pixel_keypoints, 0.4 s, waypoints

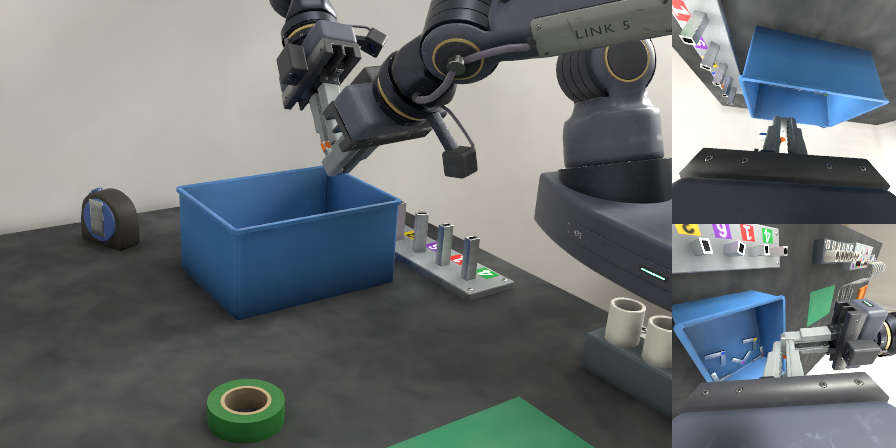R -2 -94 847, 20 90 -40, 46 -44 -77, 6. L 5 -67 823, -47 44 77, -78 20 -59, 9. Camera 1222, 4 -93 -35

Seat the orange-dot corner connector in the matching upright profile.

R478242500493379497502365502 L563313501488410495519402505
